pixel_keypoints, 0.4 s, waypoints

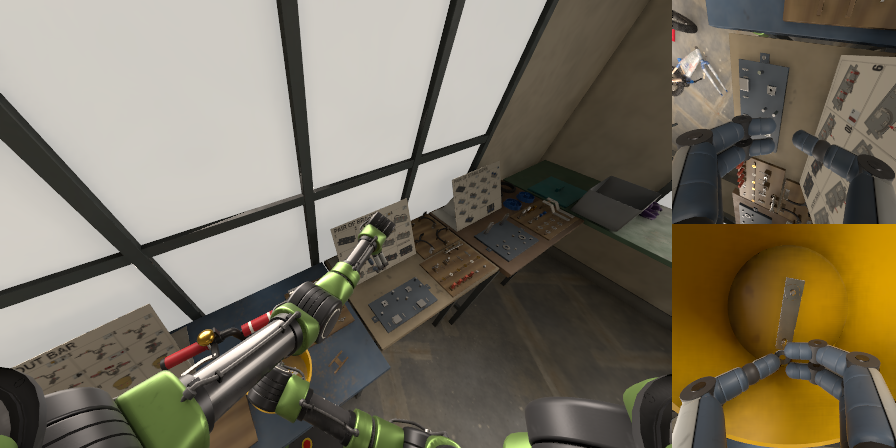R -196 480 686, -1 72 69, 70 50 -51, 4, tips 0 -13 130, 12 9 131, -12 9 131. L 154 170 887, 22 83 51, -52 -35 78, 16, tips 0 17 130, 12 -16 131, -12 -16 131. Base. Camera 1703, 0 -72 -69

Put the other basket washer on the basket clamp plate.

R428718507434730503438736509t500504497i500497498m500497498 L533527500t500500500i500500500m500499500 B500500500
